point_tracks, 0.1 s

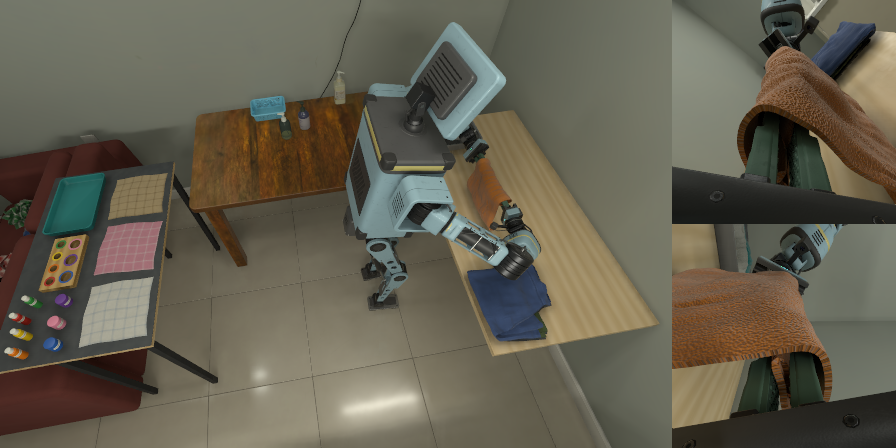R 709 -113 1515, -14 -83 53, -26 -49 -83, 9. L 680 -267 1622, 15 81 -56, -41 57 71, 10. Base. Camera 2207, -4 -55 -83
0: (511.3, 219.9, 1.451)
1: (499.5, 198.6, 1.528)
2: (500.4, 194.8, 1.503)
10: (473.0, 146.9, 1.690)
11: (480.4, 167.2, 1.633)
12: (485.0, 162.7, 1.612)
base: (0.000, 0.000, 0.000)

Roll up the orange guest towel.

0: (508.3, 221.4, 1.457)
1: (496.3, 200.3, 1.533)
2: (497.6, 196.8, 1.512)
10: (470.2, 148.2, 1.696)
11: (477.5, 168.4, 1.639)
12: (481.8, 164.8, 1.622)
